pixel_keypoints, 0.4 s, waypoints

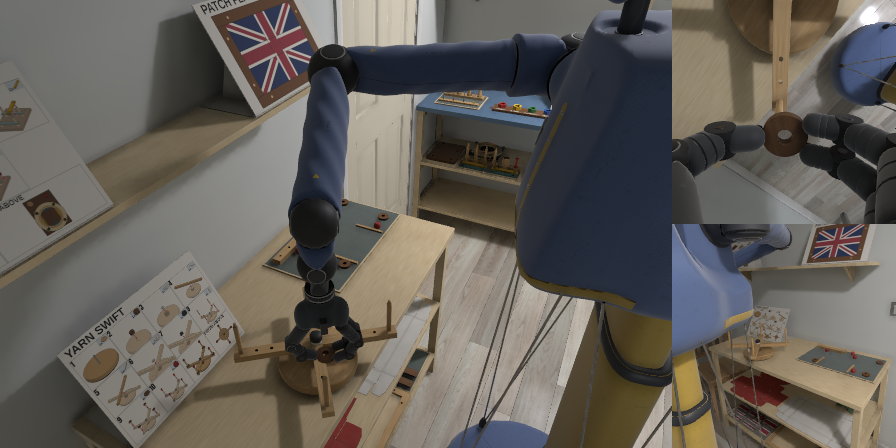R -23 289 1090, 5 81 58, 99 -12 8, 31, tips 0 -28 158, 15 25 160, -15 26 160. Base. Camera 1112, -4 -82 -58

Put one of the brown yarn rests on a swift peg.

R483650483479709485495705484t500505498i500495498m500496498 B500500500
